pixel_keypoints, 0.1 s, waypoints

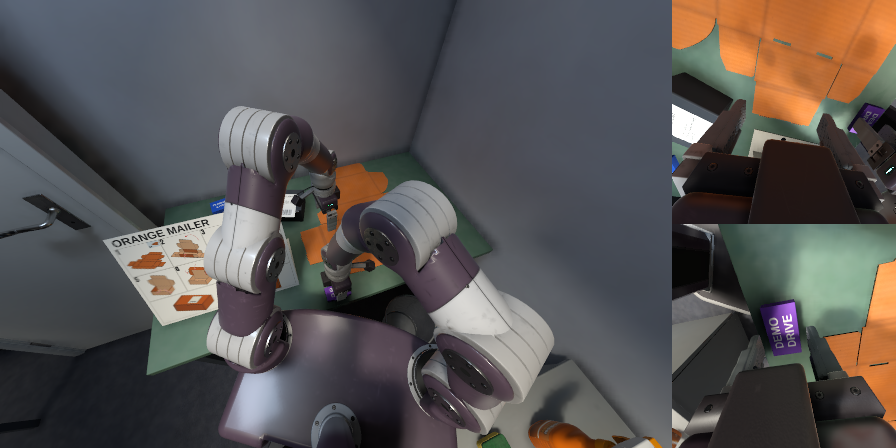R 5 198 705, 0 58 81, -32 -77 55, 57. L -35 -28 750, 0 58 82, 41 74 -53, 94. Base. Head 12 54. Camera 1514, 0 -58 -81

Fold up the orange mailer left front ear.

R511550506516601490503552519 L487449499495505500482468499 B500500500 E498499
